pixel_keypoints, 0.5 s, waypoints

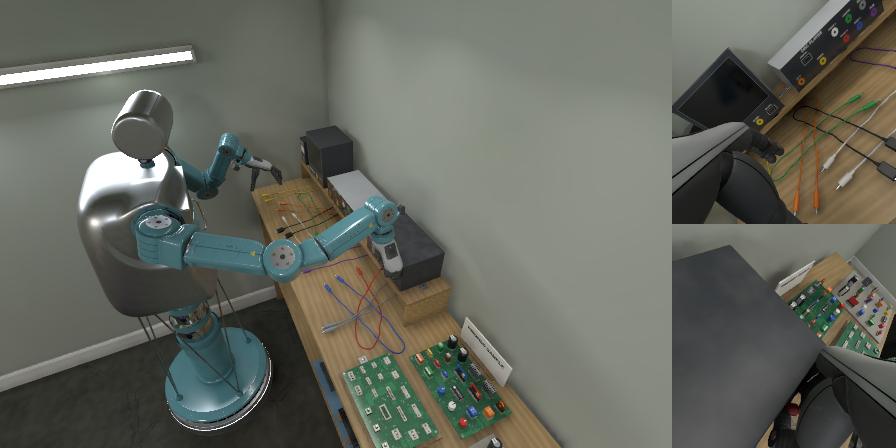R 145 135 1051, -14 45 88, 42 83 -36, 0, tips 15 35 106, 19 56 108, 7 45 62. L -285 -158 1430, 4 78 62, -92 28 -29, 96, tips 15 12 123, 21 -106 124, 4 -106 125. Base. Camera 1743, -4 -78 -62

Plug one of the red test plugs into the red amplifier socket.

R561539506546556506552569503t505519488i504482486m500500500 L426402501416446501443436501 B500500500
